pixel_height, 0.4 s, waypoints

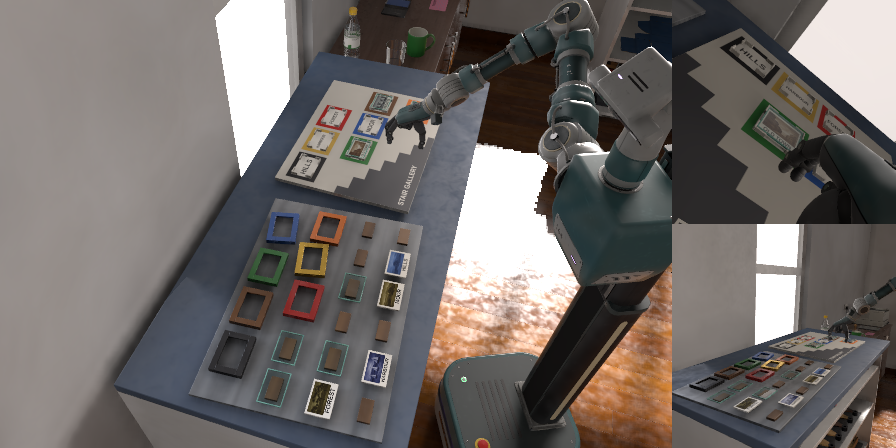R 217 1071 1265, 0 100 0, -95 0 32, 76, tips 15 1 124, 24 93 126, 6 92 125, -10 41 66, -21 39 60. Base. Camera 1144, 1 75 66, 100 -1 0

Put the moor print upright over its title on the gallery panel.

R398175073500497500499t500499500i500500500m500500500r500501500l500500500 B500500500
